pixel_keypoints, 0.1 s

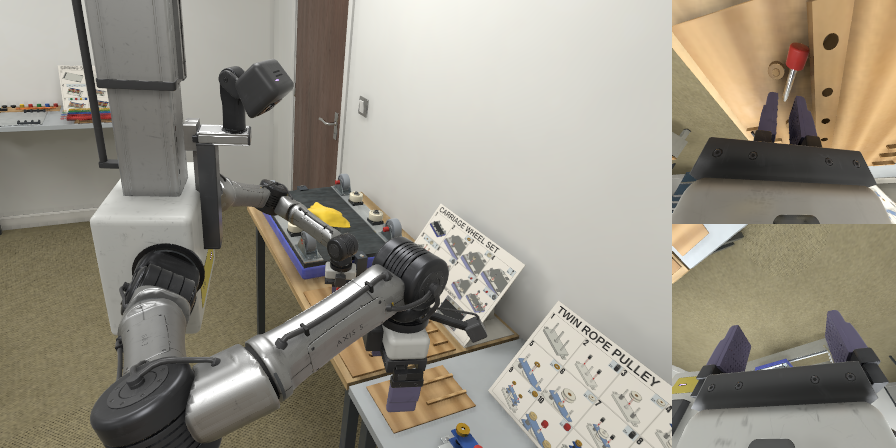R 81 215 671, -7 89 46, 12 47 -88, 94. L 8 224 1509, -7 89 46, 100 7 3, 18. Base. Camera 932, 7 -88 -46

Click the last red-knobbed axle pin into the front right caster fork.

R566621500 L504564505507610505496609505
